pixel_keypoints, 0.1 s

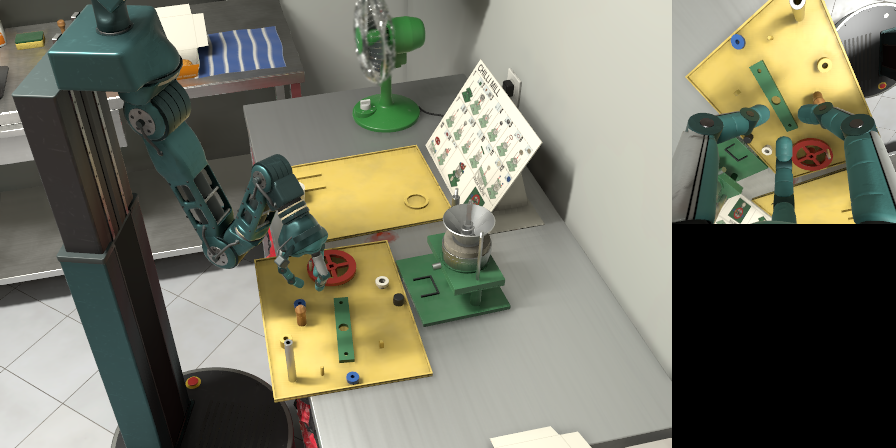R -50 114 1665, 15 79 59, -59 -41 70, 34, tips 0 -25 152, 22 13 153, -22 13 152. Base. Camera 1356, -4 -76 -64

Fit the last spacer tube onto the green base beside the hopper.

R454543485466620488456600486t500500500i500500500m500500500 B500500500
